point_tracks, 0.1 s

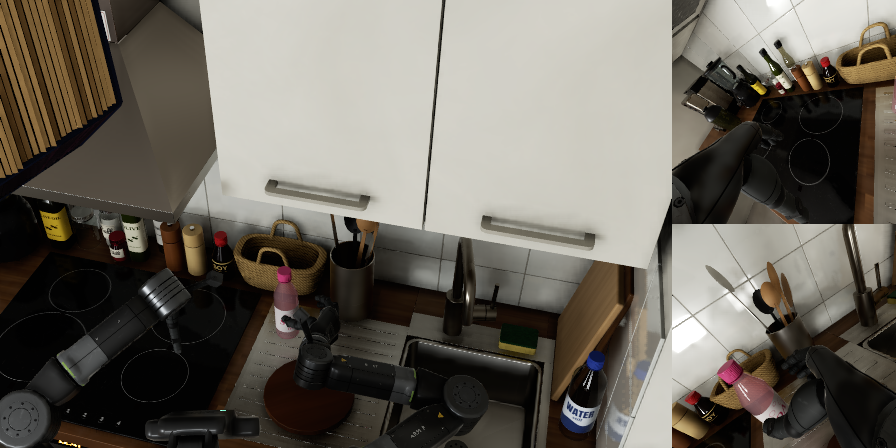R -72 192 1804, -55 -19 82, 80 -39 45, 76, tips 15 2 124, 22 92 125, 4 93 125, -13 93 122, -27 91 109. L -339 208 1629, 0 76 65, 49 56 -66, 96, tips 15 12 123, 21 -106 124, 4 -106 125, -13 -107 122, -28 -104 102. Camera 2363, 0 -76 -65
0: (332.3, 324.9, 1.706)
1: (284.9, 319.0, 1.783)
2: (320.2, 299.9, 1.826)
3: (0.015, 0.002, 0.124)
4: (0.022, 0.092, 0.125)
5: (0.004, 0.093, 0.125)
6: (-0.013, 0.093, 0.122)
7: (-0.027, 0.091, 0.109)
10: (157.3, 284.3, 1.551)
11: (176.5, 346.0, 1.590)
12: (155.8, 308.4, 1.667)
13: (0.015, 0.012, 0.123)
14: (0.021, -0.106, 0.124)
15: (0.004, -0.106, 0.125)
16: (-0.013, -0.107, 0.122)
17: (-0.028, -0.104, 0.102)

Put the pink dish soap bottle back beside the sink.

0: (331.3, 325.4, 1.711)
1: (283.9, 318.9, 1.787)
2: (319.2, 300.0, 1.830)
3: (0.015, 0.001, 0.124)
4: (0.021, 0.093, 0.125)
7: (-0.028, 0.094, 0.107)
10: (157.2, 284.1, 1.552)
11: (176.4, 345.9, 1.591)
12: (155.7, 308.4, 1.668)
